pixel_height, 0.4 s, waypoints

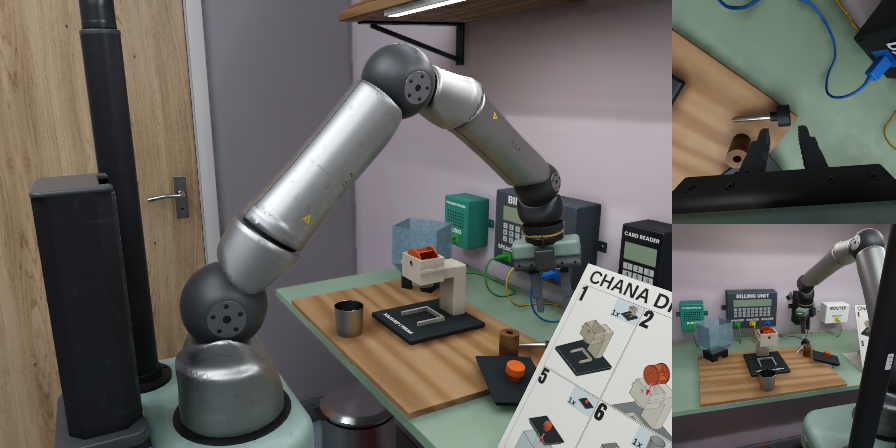R 381 393 946, 17 98 -7, 90 -18 -39, 34. Camera 505, -1 24 97, 100 3 0

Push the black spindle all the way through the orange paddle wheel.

R556334054501500502500
